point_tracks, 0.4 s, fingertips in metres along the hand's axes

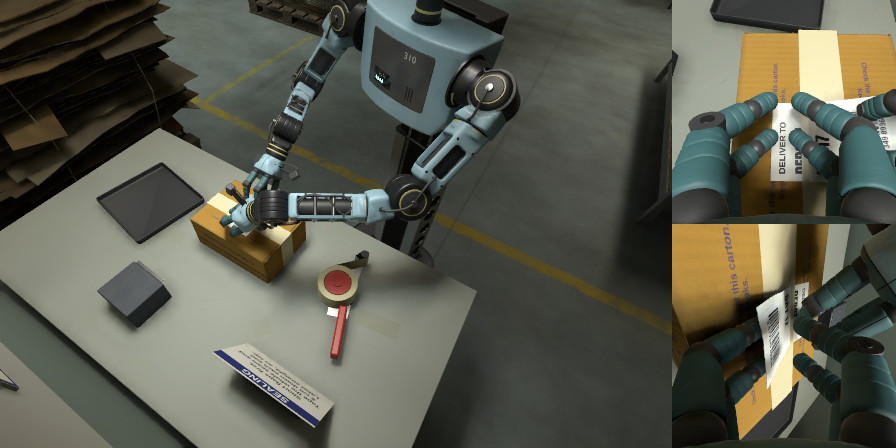R -226 -64 1004, -43 90 10, -31 -4 -95, 18, tips 19 -19 131, 19 15 130, -19 16 130, -19 -18 131. L -276 -12 972, -63 12 77, 53 -66 53, 10, tips 19 13 131, 19 -13 131, -19 -13 131, -19 12 131. Base. Camera 914, 4 -61 -79
0: (271.9, 160.9, 0.992)
1: (257.6, 200.8, 1.022)
2: (250.6, 199.4, 0.986)
3 thumb: (0.019, -0.019, 0.131)
4 index: (0.019, 0.015, 0.130)
5 middle: (-0.019, 0.016, 0.130)
6 ring: (-0.019, -0.018, 0.131)
10: (252.8, 212.5, 0.879)
11: (236.6, 215.1, 0.980)
12: (228.9, 222.4, 0.963)
13 thumb: (0.019, 0.013, 0.131)
14 index: (0.019, -0.013, 0.131)
15 middle: (-0.019, -0.013, 0.131)
16 ring: (-0.019, 0.012, 0.131)
base: (0.000, 0.000, 0.000)

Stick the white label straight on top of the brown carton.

0: (271.5, 160.3, 0.989)
1: (259.3, 200.7, 1.030)
2: (248.1, 198.5, 0.973)
3 thumb: (0.018, -0.033, 0.130)
4 index: (0.019, 0.022, 0.131)
5 middle: (-0.019, 0.022, 0.131)
6 ring: (-0.019, -0.033, 0.130)
10: (253.2, 214.6, 0.885)
11: (237.2, 217.1, 0.986)
12: (229.5, 224.5, 0.969)
13 thumb: (0.019, 0.014, 0.131)
15 middle: (-0.019, -0.013, 0.132)
16 ring: (-0.019, 0.016, 0.133)
